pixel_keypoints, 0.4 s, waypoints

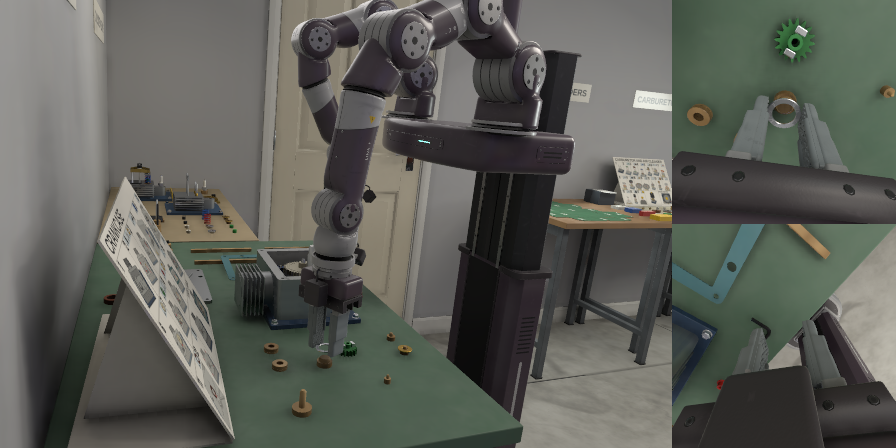R -1 44 1339, -8 97 23, 38 -18 91, 38. L -17 196 859, -8 97 22, 76 21 -62, 32. Base. Camera 426, 8 -97 -23

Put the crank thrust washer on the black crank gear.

R502456500494527500503520500 L489462616490563612477551613 B500500500
